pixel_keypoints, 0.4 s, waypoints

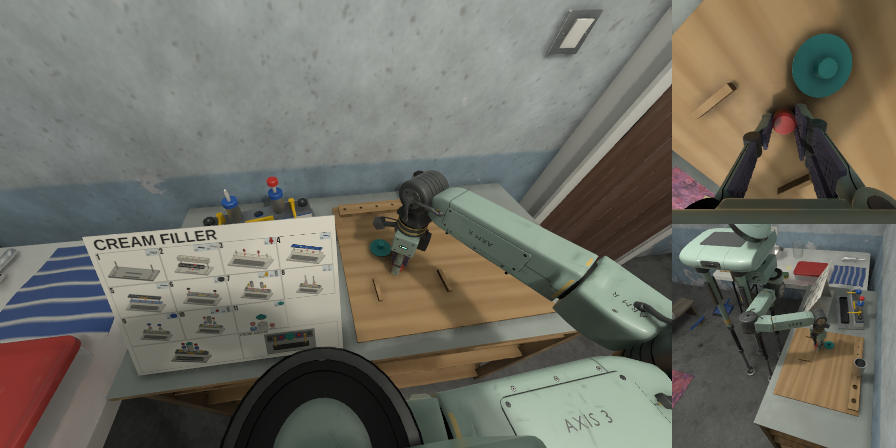R 167 107 625, 0 69 73, 45 -65 61, 28. Base. Head -7 47. Camera 1341, 0 -68 -73

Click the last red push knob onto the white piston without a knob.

R565491445554545466556536440 E501500
